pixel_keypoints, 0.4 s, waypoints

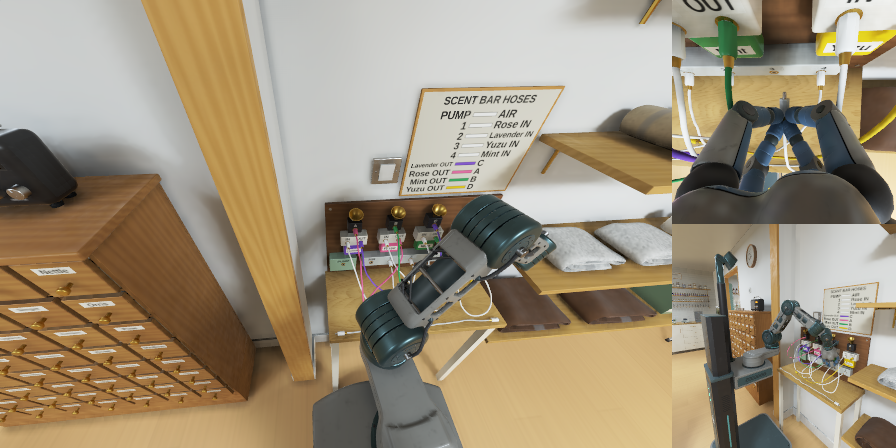R 418 149 822, -12 38 91, 74 65 -17, 3, tips 0 -14 156, 15 0 157, 0 9 157, -10 0 159. Base. Camera 811, 0 -75 -66

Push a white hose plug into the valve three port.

R628557559602566546606570549t500522486i467500477m500465473r537500471 B500500500
